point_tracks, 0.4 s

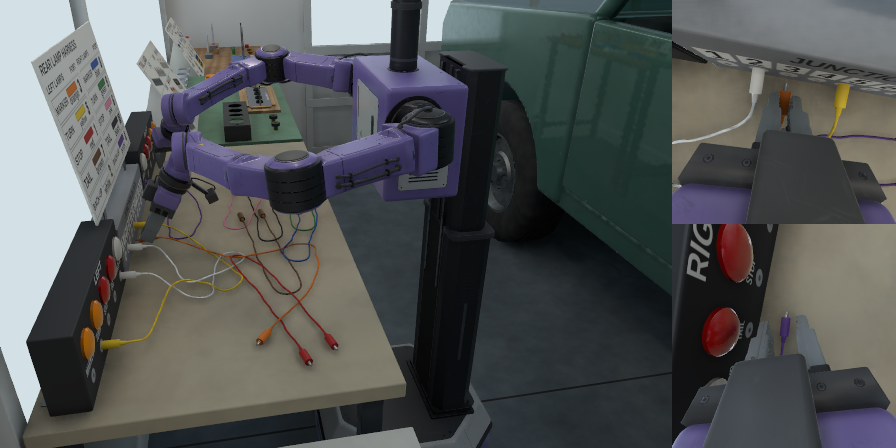R -466 -173 1554, -36 53 76, 84 -17 52, 30. L -404 20 1217, -49 81 31, -19 -45 87, 12. Base. Camera 626, 0 -89 -46
0: (172.3, 131.8, 1.462)
1: (157.1, 161.4, 1.541)
2: (175.1, 159.4, 1.567)
10: (170.3, 186.3, 1.179)
11: (148.7, 229.0, 1.231)
12: (147.1, 236.0, 1.203)
base: (0.000, 0.000, 0.000)

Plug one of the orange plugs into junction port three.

0: (172.4, 131.7, 1.462)
1: (157.2, 161.4, 1.541)
2: (175.1, 159.3, 1.567)
10: (164.9, 186.9, 1.177)
11: (143.2, 230.9, 1.224)
12: (142.2, 235.3, 1.206)
